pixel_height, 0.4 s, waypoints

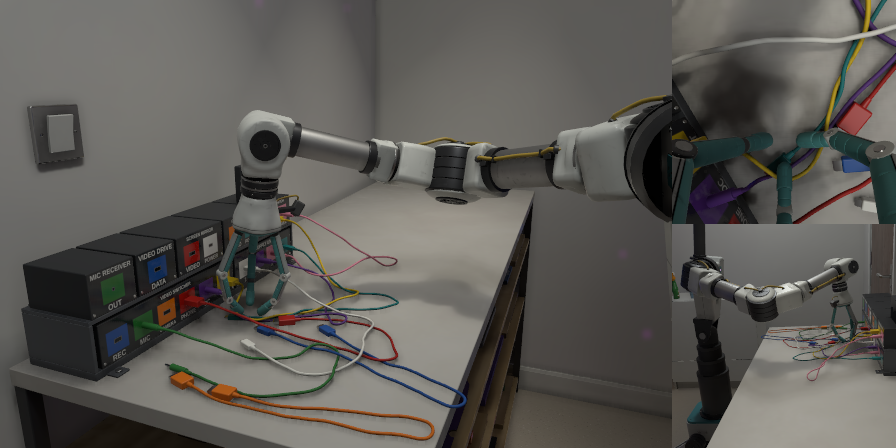R -153 372 877, -13 99 9, 17 11 -98, 27, tips 0 -19 200, 17 11 200, -17 10 200. Base. Camera 393, 0 25 97, 100 1 0

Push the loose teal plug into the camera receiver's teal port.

R249305019510501487505t500500500i500499499m495506502 B500500500
